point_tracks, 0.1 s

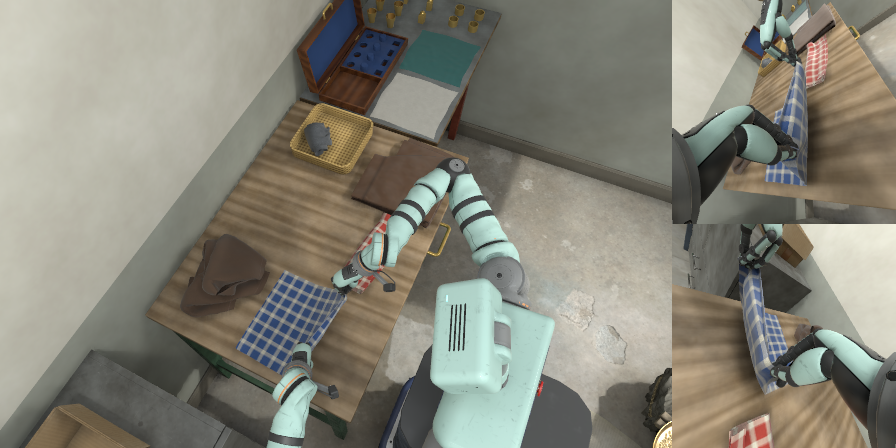R 24 174 1270, 3 49 87, -98 17 -7, 0, tips 16 38 104, 19 46 107, 4 30 100. L -71 338 1180, 4 48 88, 8 88 -48, 0, tips 11 -34 105, 18 -38 104, 4 -41 106. Base. Camera 2148, -5 -50 -86
0: (343.6, 270.7, 1.166)
1: (347.8, 288.5, 1.271)
2: (340.4, 289.9, 1.270)
3: (0.016, 0.038, 0.104)
4: (0.019, 0.046, 0.107)
5: (0.004, 0.030, 0.100)
10: (300.8, 349.2, 1.074)
11: (306.1, 365.4, 1.175)
12: (305.6, 357.1, 1.184)
13: (0.011, -0.034, 0.105)
14: (0.018, -0.038, 0.104)
15: (0.004, -0.041, 0.106)
base: (0.000, 0.000, 0.000)

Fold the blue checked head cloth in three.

0: (350.2, 279.4, 1.179)
1: (356.7, 295.4, 1.284)
2: (349.4, 297.3, 1.283)
3: (0.017, 0.067, 0.085)
4: (0.015, 0.018, 0.092)
5: (0.004, 0.028, 0.099)
10: (312.0, 353.8, 1.092)
11: (316.6, 373.0, 1.188)
12: (316.3, 364.9, 1.199)
13: (0.017, -0.068, 0.085)
14: (0.014, -0.018, 0.091)
15: (0.005, -0.027, 0.098)
